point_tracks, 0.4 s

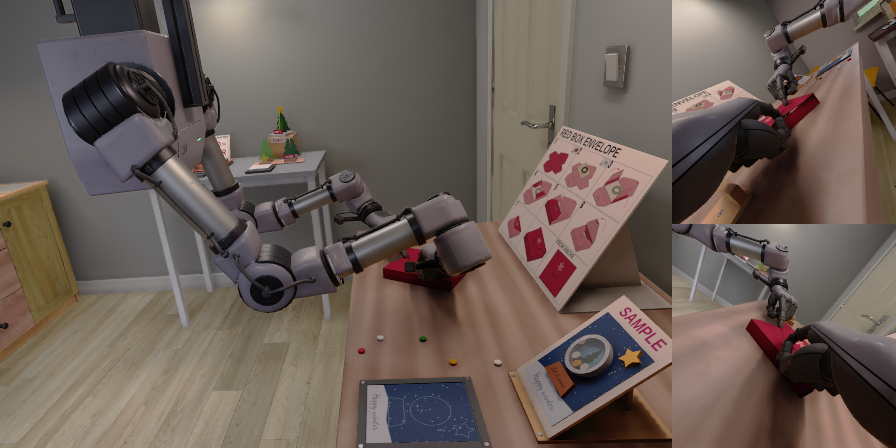R 194 129 932, 2 78 62, 0 -62 78, 0, tips 33 78 95, 26 110 121, 5 40 64, -11 38 59, -27 37 54. L 146 88 1116, 31 94 -15, -38 27 89, 0, tips 32 -78 94, 27 -113 120, 5 -40 64, -11 -38 59, -27 -36 54. Base. Camera 456, -10 -94 -33
0: (436.2, 241.6, 0.857)
1: (430.1, 289.2, 0.924)
2: (428.5, 282.1, 0.939)
3: (0.033, 0.078, 0.095)
4: (0.026, 0.110, 0.121)
5: (0.005, 0.040, 0.064)
6: (-0.011, 0.038, 0.059)
7: (-0.027, 0.037, 0.054)
10: (378.4, 213.2, 1.134)
11: (392.2, 259.5, 1.125)
12: (396.2, 257.9, 1.107)
13: (0.032, -0.078, 0.094)
14: (0.027, -0.113, 0.120)
15: (0.005, -0.040, 0.064)
16: (-0.011, -0.038, 0.059)
17: (-0.027, -0.036, 0.054)
base: (0.000, 0.000, 0.000)

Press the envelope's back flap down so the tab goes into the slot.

0: (435.8, 242.2, 0.858)
1: (429.9, 290.0, 0.924)
2: (428.3, 282.9, 0.940)
4: (0.026, 0.106, 0.123)
6: (-0.011, 0.038, 0.058)
10: (375.8, 213.4, 1.138)
11: (389.4, 259.5, 1.130)
12: (393.4, 257.9, 1.112)
14: (0.026, -0.107, 0.123)
16: (-0.012, -0.038, 0.058)
17: (-0.027, -0.037, 0.054)
